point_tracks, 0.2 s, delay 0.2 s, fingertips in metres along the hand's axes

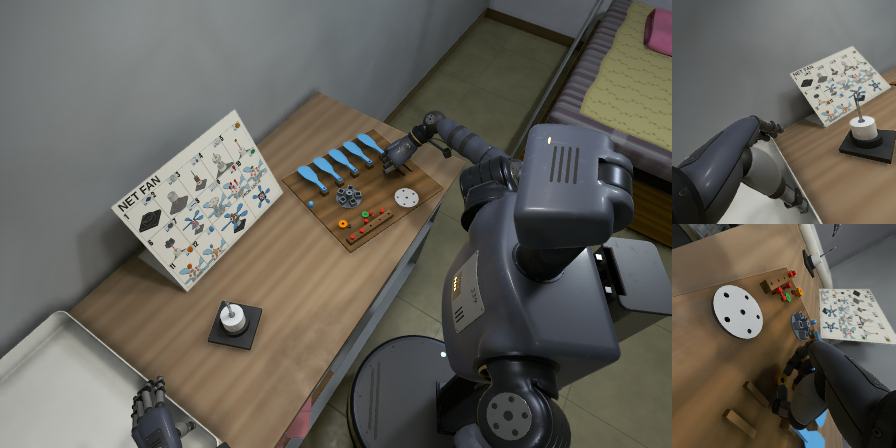R 185 -190 1434, -32 31 89, -70 56 -45, 7, tips 17 31 107, 18 62 108, 6 44 65, -10 42 58, -22 41 52. L -336 375 862, -14 1 99, 58 81 8, 96, tips 15 12 123, 21 -106 124, 4 -106 125, -13 -107 122, -28 -104 102. Base. Camera 1088, 5 -57 -82
0: (404.8, 151.8, 1.326)
1: (390.9, 166.1, 1.440)
2: (385.9, 170.0, 1.428)
3 thumb: (0.017, 0.031, 0.107)
4 index: (0.018, 0.062, 0.108)
5 middle: (0.006, 0.044, 0.065)
6 ring: (-0.010, 0.042, 0.058)
7 little: (-0.022, 0.041, 0.052)
10: (156.8, 431.8, 0.743)
11: (190.0, 425.0, 0.867)
12: (156.1, 381.5, 0.858)
13 thumb: (0.015, 0.012, 0.123)
14 index: (0.021, -0.106, 0.124)
15 middle: (0.004, -0.106, 0.125)
16 ring: (-0.013, -0.107, 0.122)
17 little: (-0.028, -0.104, 0.102)
base: (0.000, 0.000, 0.000)

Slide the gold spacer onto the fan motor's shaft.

0: (401.4, 161.8, 1.327)
1: (387.5, 175.6, 1.440)
2: (383.0, 179.1, 1.429)
3 thumb: (0.017, 0.032, 0.105)
4 index: (0.018, 0.059, 0.106)
5 middle: (0.006, 0.044, 0.066)
6 ring: (-0.011, 0.042, 0.058)
7 little: (-0.021, 0.041, 0.053)
10: (156.8, 431.6, 0.743)
11: (190.0, 424.8, 0.867)
12: (156.1, 381.3, 0.858)
